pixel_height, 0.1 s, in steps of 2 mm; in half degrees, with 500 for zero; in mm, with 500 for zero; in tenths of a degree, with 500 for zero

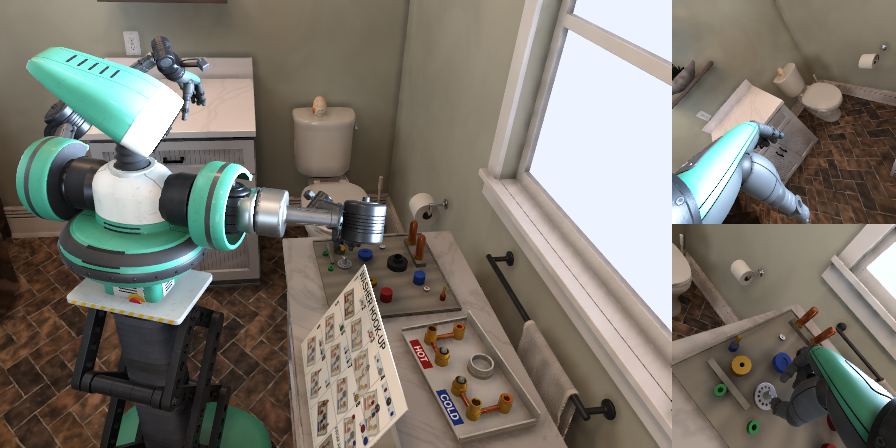R 75 1010 1358, 0 100 0, 88 0 48, 14, tips 15 26 124, 15 67 126, 6 43 74, -10 40 66, -21 39 59. L -394 647 1535, 0 100 0, -22 0 -97, 96, tips 15 12 123, 21 -106 124, 4 -106 125, -13 -107 122, -28 -104 102. Base. Camera 1884, 3 56 83, 100 -4 0

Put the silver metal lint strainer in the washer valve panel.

R345249435500500500501t500500500i500500500m500500500r500500500l500500500 L192108619 B500500500
